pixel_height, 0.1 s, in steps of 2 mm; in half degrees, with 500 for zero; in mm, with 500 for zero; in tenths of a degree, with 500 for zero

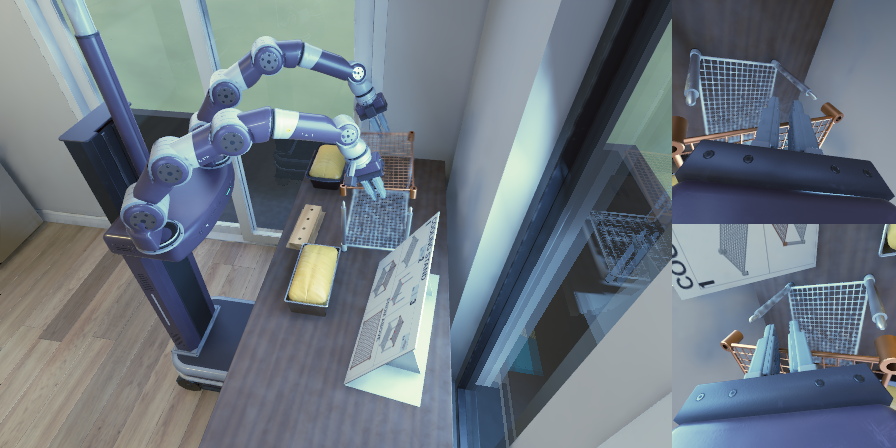R 104 719 870, 42 91 -1, -90 42 15, 17. L 148 717 1201, 45 88 -12, 88 -46 -9, 16. Base. Camera 1851, -2 69 72, 100 2 0

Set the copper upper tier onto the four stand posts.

R379194559501500499499 L383133559500501499499 B500500500
